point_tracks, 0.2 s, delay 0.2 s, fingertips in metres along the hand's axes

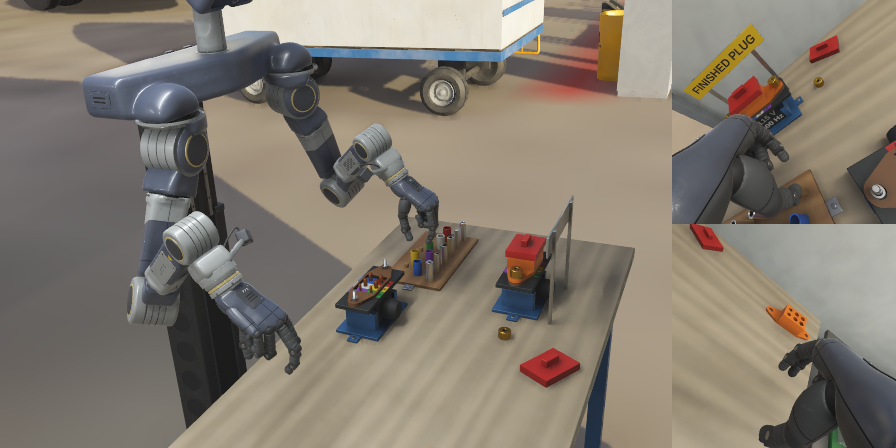R -109 221 1166, 7 91 40, 88 13 -45, 69, tips 15 5 125, 24 88 126, 6 89 126, -10 40 66, -21 39 60. L 188 29 1591, 7 92 40, -88 -13 46, 17, tips 15 -24 124, 15 -69 126, 6 -44 74, -10 -40 66, -22 -39 59. Base. Camera 1668, -7 -91 -40
0: (260.7, 293.2, 1.118)
1: (246.7, 350.8, 1.186)
2: (291.7, 362.6, 1.146)
3 thumb: (0.015, 0.005, 0.125)
4 index: (0.024, 0.088, 0.126)
5 middle: (0.006, 0.089, 0.126)
6 ring: (-0.010, 0.040, 0.066)
7 little: (-0.021, 0.039, 0.060)
10: (417.1, 186.1, 1.544)
11: (410.6, 234.8, 1.600)
12: (426.1, 237.1, 1.583)
13 thumb: (0.015, -0.024, 0.124)
14 index: (0.015, -0.069, 0.126)
15 middle: (0.006, -0.044, 0.074)
16 ring: (-0.010, -0.040, 0.066)
17 little: (-0.022, -0.039, 0.059)
base: (0.000, 0.000, 0.000)

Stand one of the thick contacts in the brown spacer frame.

0: (260.9, 293.0, 1.118)
1: (246.6, 350.6, 1.187)
2: (291.9, 362.5, 1.146)
4 index: (0.024, 0.089, 0.126)
7 little: (-0.022, 0.039, 0.060)
10: (427.7, 200.2, 1.588)
11: (421.7, 247.1, 1.644)
12: (435.7, 249.3, 1.628)
13 thumb: (0.015, -0.026, 0.124)
14 index: (0.015, -0.068, 0.126)
15 middle: (0.006, -0.043, 0.074)
17 little: (-0.021, -0.040, 0.059)
